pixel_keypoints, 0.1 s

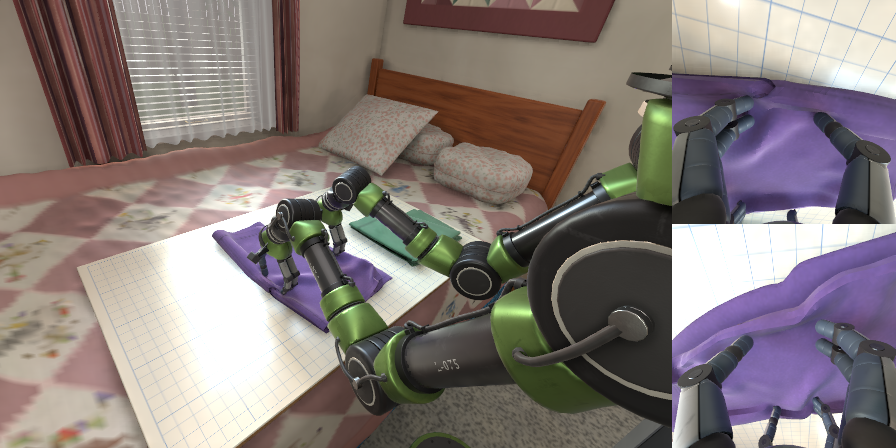R -32 63 944, -10 84 53, 69 44 -58, 69, tips 0 -43 146, 12 42 146, -12 43 146. L -156 143 839, -9 84 53, -77 -40 49, 66, tips 0 42 145, 12 -41 147, -12 -41 147. Base. Camera 614, 9 -84 -53

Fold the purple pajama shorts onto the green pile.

R491481503480525497495542509t500509499i500493499m500493500 L439525501427569503452595499t500500501i500500500m500499500 B500500500
